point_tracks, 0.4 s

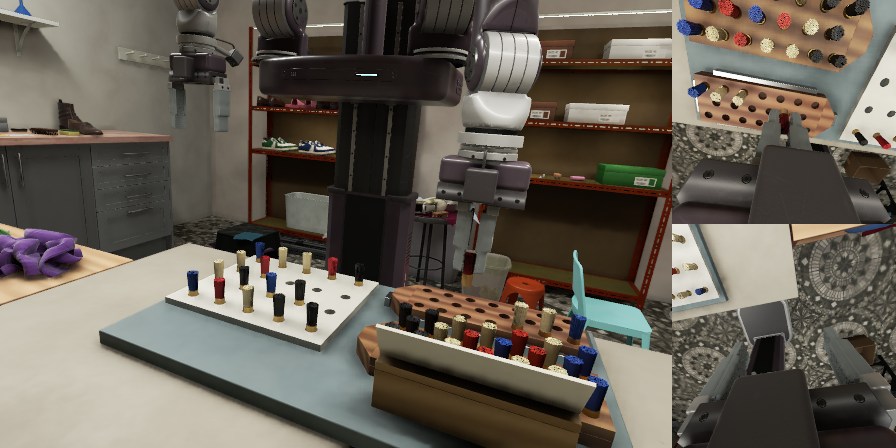R -262 -192 755, -6 97 25, -91 -16 39, 94. L 165 44 483, -7 97 25, -91 -16 38, 13. Base. Camera 270, 6 -97 -25
0: (196.6, 55.7, 0.724)
1: (222.1, 124.6, 0.733)
2: (176.2, 121.0, 0.777)
10: (485.2, 160.5, 0.453)
11: (455.2, 256.1, 0.489)
12: (483.4, 261.5, 0.477)
base: (0.000, 0.000, 0.000)

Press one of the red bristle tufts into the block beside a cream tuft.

0: (196.8, 55.6, 0.724)
1: (222.2, 124.7, 0.732)
2: (176.3, 121.0, 0.777)
10: (511.7, 191.6, 0.449)
11: (485.9, 287.2, 0.482)
12: (503.7, 290.8, 0.474)
